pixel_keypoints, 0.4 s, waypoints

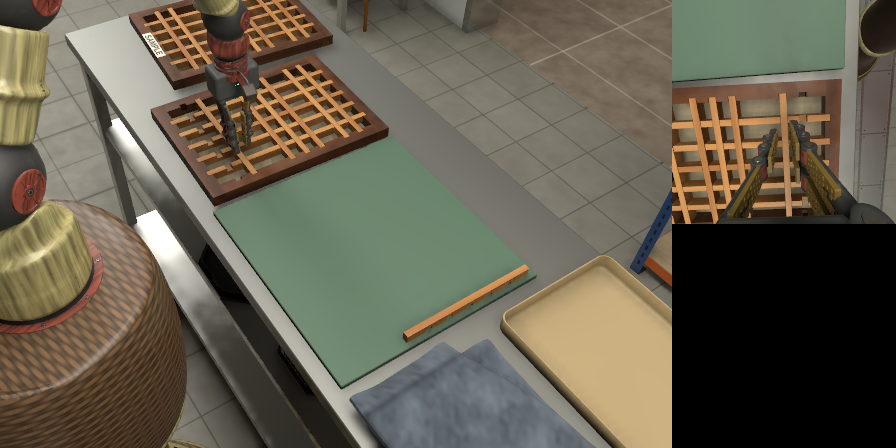R -198 -176 1478, -1 69 72, -85 37 -37, 18. Base. Camera 1056, 3 -67 -74

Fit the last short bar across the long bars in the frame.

R426301446439374448419379451 B500500500
